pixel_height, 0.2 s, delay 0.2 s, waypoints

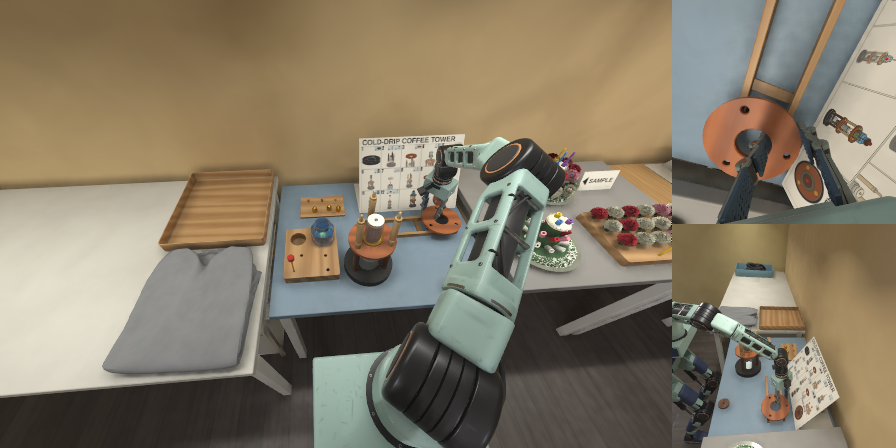R 382 710 667, 11 99 9, -67 0 74, 47. Base. Camera 762, 0 76 64, 100 0 0

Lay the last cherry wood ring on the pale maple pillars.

R436194143500500500491 B500500500
